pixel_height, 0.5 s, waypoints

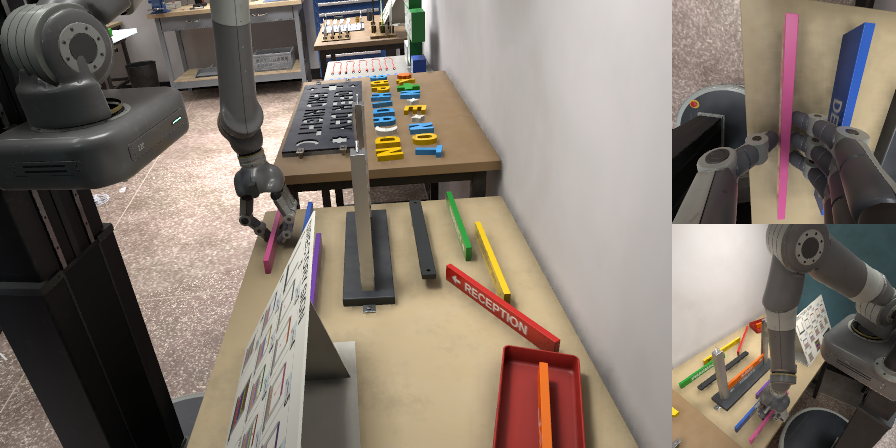R -202 593 1071, 11 99 0, 99 -11 -4, 14, tips 0 -19 175, 30 16 178, 0 18 178, -30 18 178. Base. Camera 623, -5 48 88, 100 9 0

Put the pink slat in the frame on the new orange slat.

R273229033500500500486t500530484i500483493m500484493r500482493 B500500500
